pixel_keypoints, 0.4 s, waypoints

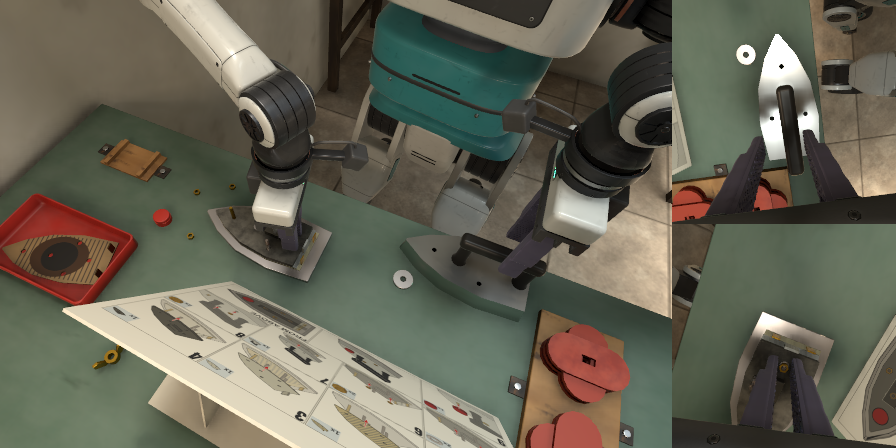R -69 19 621, -4 52 85, -17 84 -52, 16. L 238 35 528, -4 51 86, 40 -78 49, 46. Base. Camera 580, 4 -52 -86

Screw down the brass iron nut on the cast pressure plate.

R450449500456505497455528504 L724463499681509499672569501 B500500500
